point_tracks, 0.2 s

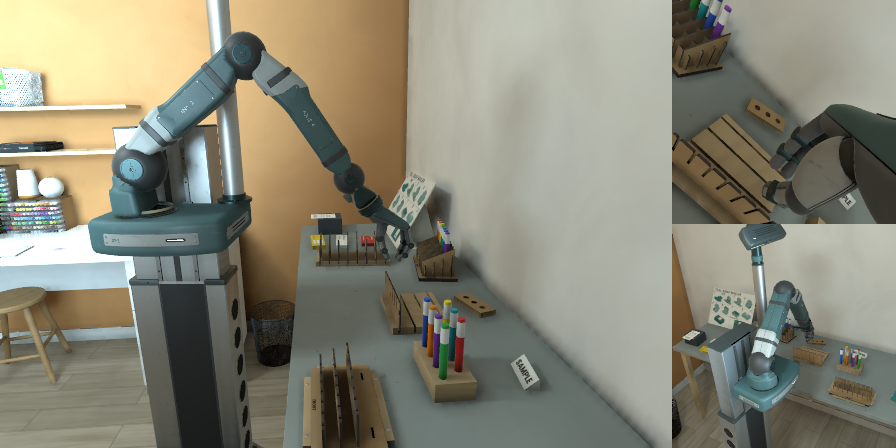R 147 81 1070, 2 97 25, 99 -5 10, 14, tips 15 32 124, 21 61 125, 4 61 125. Base. Camera 534, -2 -97 -26
0: (392.5, 209.0, 1.040)
1: (385.4, 254.5, 1.069)
2: (398.3, 253.8, 1.072)
3: (0.015, 0.032, 0.124)
4: (0.021, 0.061, 0.125)
5: (0.004, 0.061, 0.125)
base: (0.000, 0.000, 0.000)

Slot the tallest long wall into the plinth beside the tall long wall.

0: (392.5, 209.1, 1.038)
1: (385.4, 254.7, 1.067)
2: (398.3, 253.9, 1.071)
base: (-0.015, 0.000, 0.000)
